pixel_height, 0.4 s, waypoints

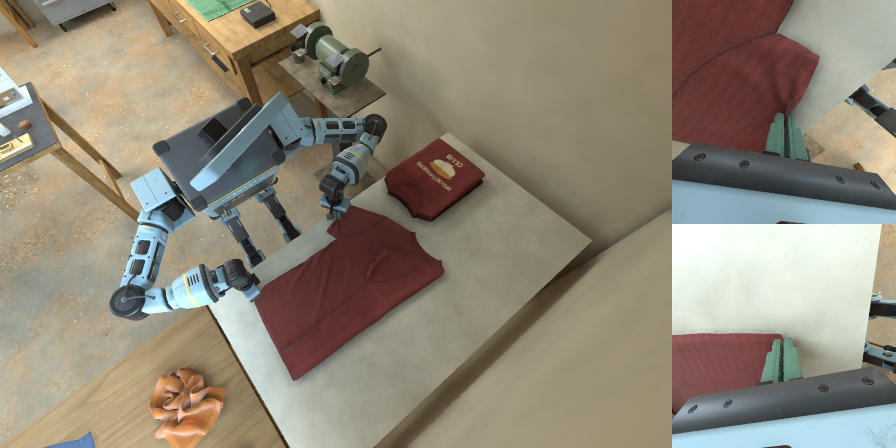R -392 1200 363, 3 100 -4, -65 5 76, 3. L -77 1201 692, 5 100 -2, -91 5 40, 4. Base. Camera 1215, -6 88 48, 100 7 0

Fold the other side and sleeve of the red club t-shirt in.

R254293013500500500497 L338215013500500500503
